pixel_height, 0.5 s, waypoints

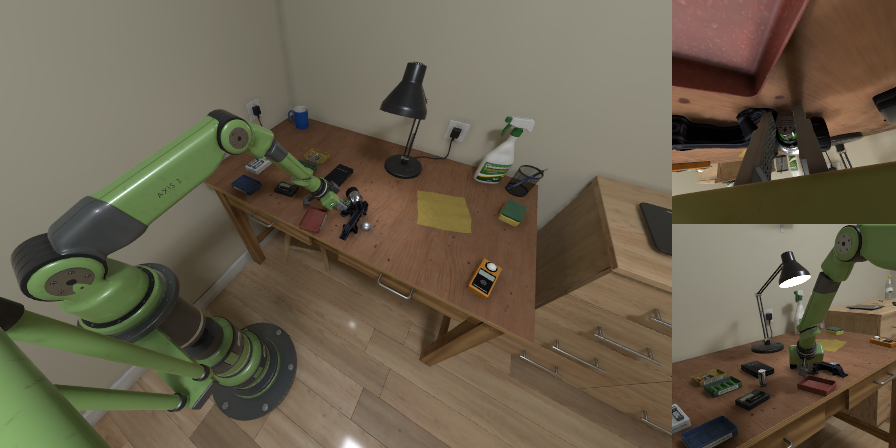R 29 624 601, 56 80 22, -36 0 93, 24. Camera 631, 0 77 64, 100 0 0

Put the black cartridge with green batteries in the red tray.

R341206007500500501476
